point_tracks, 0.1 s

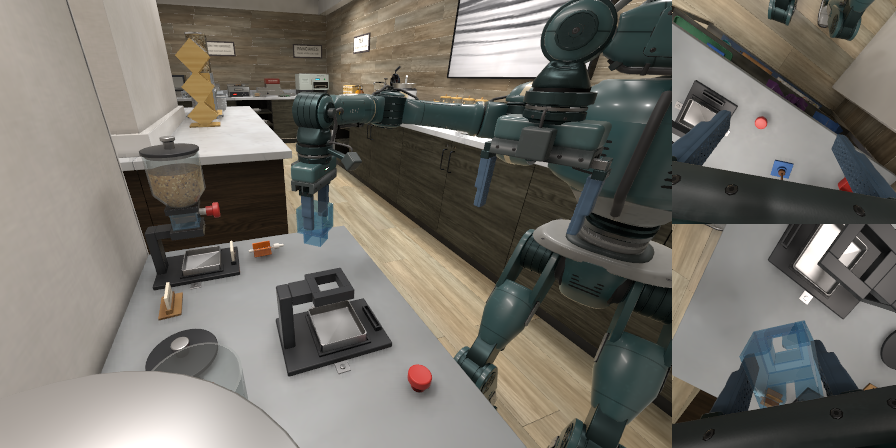R -41 -15 627, -1 89 45, -38 42 -83, 58. L 262 -20 418, -1 90 44, 66 33 -67, 110. Base. Camera 461, 1 -90 -44
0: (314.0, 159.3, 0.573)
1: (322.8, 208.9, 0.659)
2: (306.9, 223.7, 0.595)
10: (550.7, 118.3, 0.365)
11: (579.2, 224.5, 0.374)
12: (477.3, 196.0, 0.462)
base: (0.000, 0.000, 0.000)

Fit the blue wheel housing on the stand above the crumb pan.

0: (313.9, 160.5, 0.516)
1: (318.1, 214.9, 0.602)
2: (311.5, 231.8, 0.537)
10: (550.8, 118.4, 0.365)
11: (579.3, 224.7, 0.374)
12: (477.3, 196.1, 0.462)
